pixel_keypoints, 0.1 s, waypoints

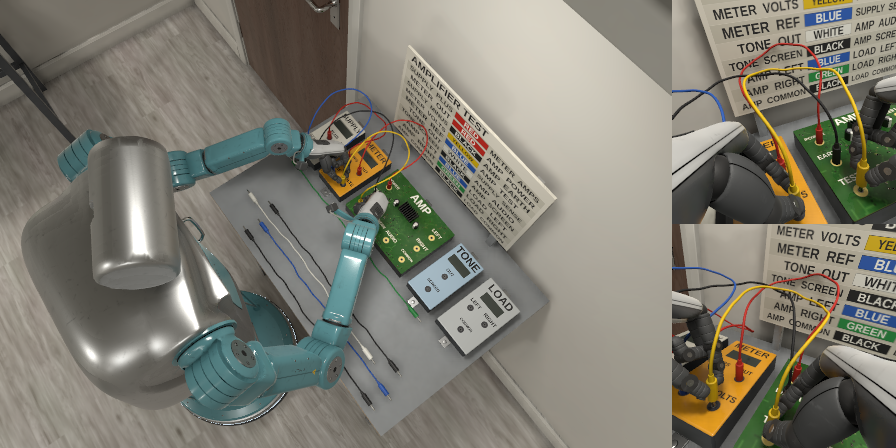R 67 -55 1383, -30 -9 95, 79 -58 19, 1, tips 15 35 124, 16 57 126, 7 45 65. L 16 -127 1409, 33 69 64, -80 57 -21, 1, tips 15 -36 124, 16 -58 126, 7 -45 65. Base. Camera 1348, 0 -36 -93

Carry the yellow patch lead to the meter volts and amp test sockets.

R542471501523469502527466500t500506498i501493498m500500500 L490374502503430502507426501t500493498i501508497m500500499 B500500500
